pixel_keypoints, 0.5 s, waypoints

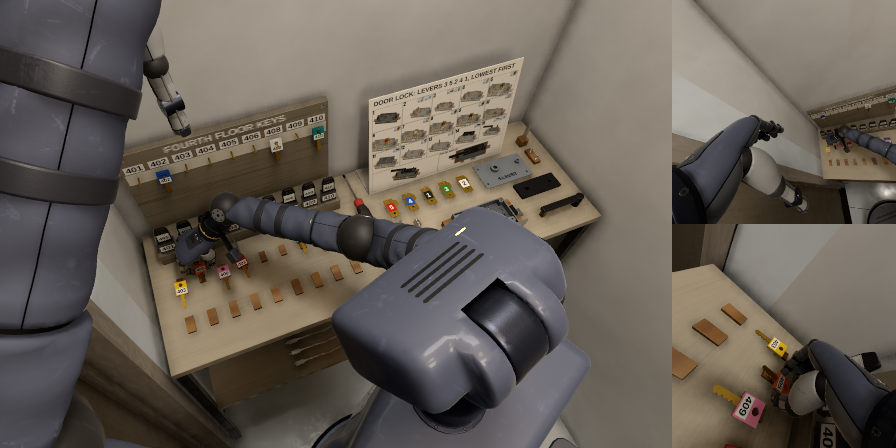R -333 109 1174, -4 49 87, -92 33 -22, 14, tips 15 27 124, 15 67 126, 7 44 74, -10 41 66, -21 39 60. L -178 -121 435, -1 55 84, 73 58 -37, 96, tips 15 12 123, 21 -106 124, 4 -106 125, -13 -107 122, -28 -104 102. Base. Camera 1061, 1 -55 -84

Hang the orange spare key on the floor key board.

R351518477367550478359555481t501508498i501492498m500500495r500500495l501501496 L248119500 B500500500
